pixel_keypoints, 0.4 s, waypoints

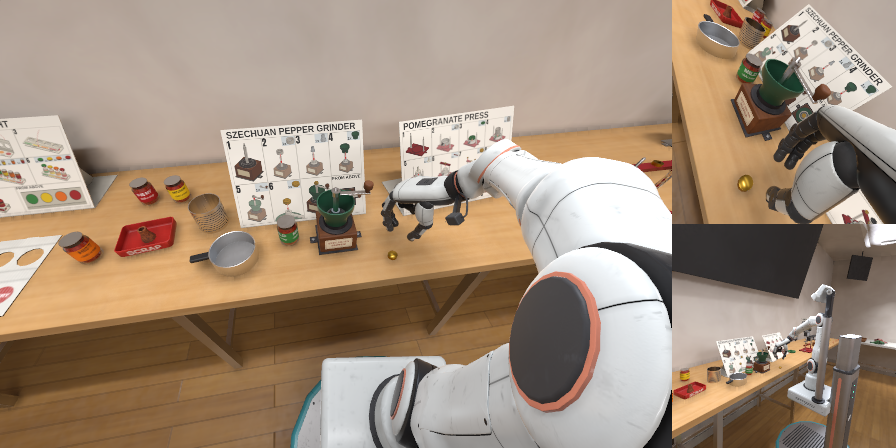R 182 14 693, -1 66 75, -73 -52 44, 38, tips 21 37 176, 34 96 178, 9 96 178, -14 57 94, -30 55 85. Base. Head -1 48. Camera 1426, 0 -67 -74

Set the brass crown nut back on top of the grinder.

R571485546573535544551523531t499500500i500500500m500500500r500501500l500500500 B500500500
